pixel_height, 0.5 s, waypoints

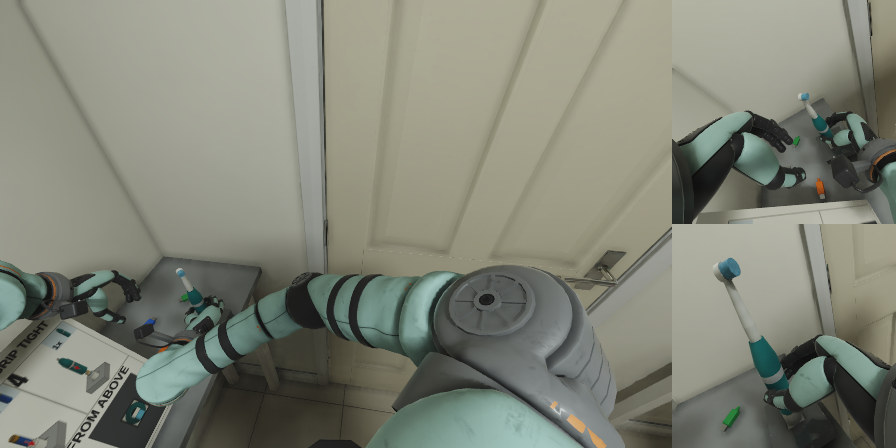R -320 572 378, -58 45 68, 76 0 65, 25, tips 12 20 105, 17 57 105, 3 57 106. L -383 444 289, 17 99 1, 11 -1 -99, 33, tips 13 -17 104, 21 -62 106, 5 -62 106. Base. Camera 676, 0 64 77, 100 -1 0

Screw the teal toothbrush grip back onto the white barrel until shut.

R201303104498422497509t501496500i500506500m501505500 L126306233500500500501t500500500 B500500500
